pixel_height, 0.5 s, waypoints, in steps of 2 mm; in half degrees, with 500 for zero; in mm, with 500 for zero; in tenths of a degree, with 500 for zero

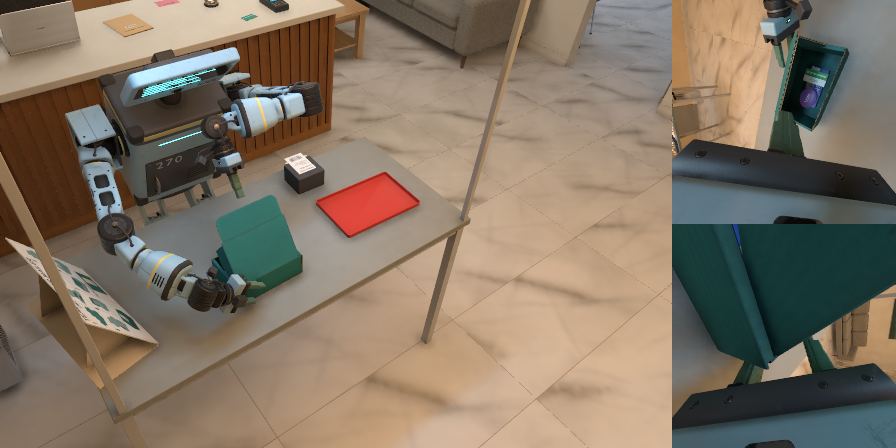R -194 1308 1034, 61 59 53, 47 -81 36, 50. L -247 1061 1213, 34 83 -44, -51 56 65, 0. Base. Camera 2178, 3 70 72, 100 -4 0

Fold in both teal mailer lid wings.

R254289435500500500499 L242202546500500500501 B500500500
